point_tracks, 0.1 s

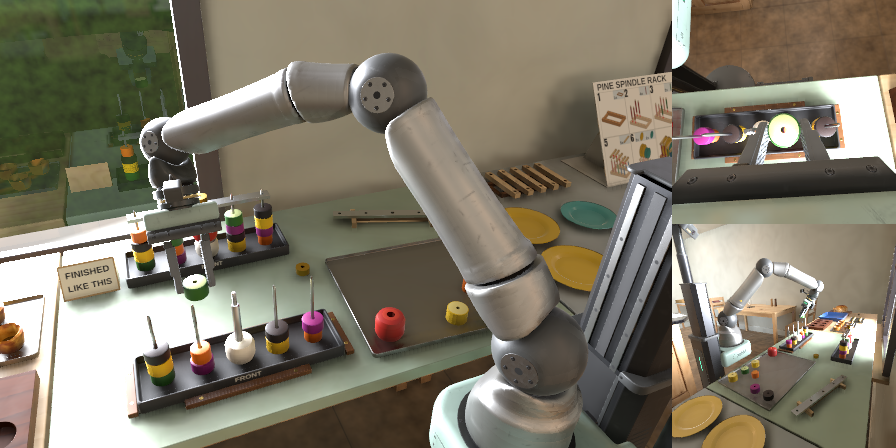R -223 92 829, 18 98 7, -93 19 -31, 38. Base. Camera 718, 1 -85 -53
0: (178.7, 206.7, 0.821)
1: (212.4, 277.1, 0.838)
2: (175.2, 285.5, 0.820)
base: (0.000, 0.000, 0.000)

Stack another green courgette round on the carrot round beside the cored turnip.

0: (173.0, 211.5, 0.819)
1: (205.9, 282.3, 0.836)
2: (169.8, 290.4, 0.818)
